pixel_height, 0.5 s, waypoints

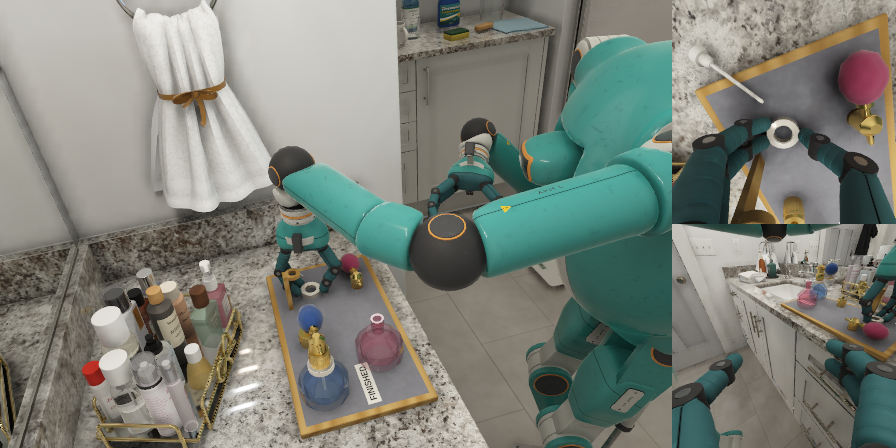R 186 557 824, -30 30 -90, -95 -1 31, 91, tips 0 -55 145, 12 54 147, -12 54 147. L -106 604 723, 0 100 -1, 99 0 -16, 30, tips 0 24 145, 12 -22 146, -12 -23 147. Base. Camera 633, -5 55 83, 100 10 0

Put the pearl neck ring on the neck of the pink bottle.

R462218076500500500501t500500500i500500500m500500500 L313265064501504500486t500494498i500503499m500505499 B500500500
